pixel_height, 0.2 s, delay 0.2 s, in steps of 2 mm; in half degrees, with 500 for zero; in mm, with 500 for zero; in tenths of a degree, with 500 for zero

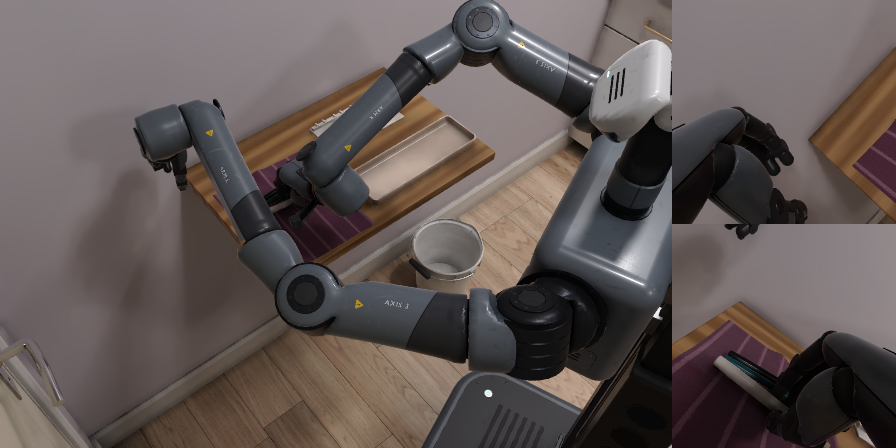R -103 1011 881, -17 96 23, -55 -28 79, 10, tips 17 33 123, 25 60 124, 6 59 125, -14 42 56. L -306 912 861, 0 100 -1, 43 -1 -90, 37, tips 17 -20 124, 26 -74 124, 6 -73 124, -13 -40 67. Base. Camera 1887, -1 78 63, 100 1 0

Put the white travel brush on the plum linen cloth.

R291183452496499497511t500493500i501507500m500508500r500500501 L181174484500499500501t500500500i500500500m500499500r500500500 B500500500
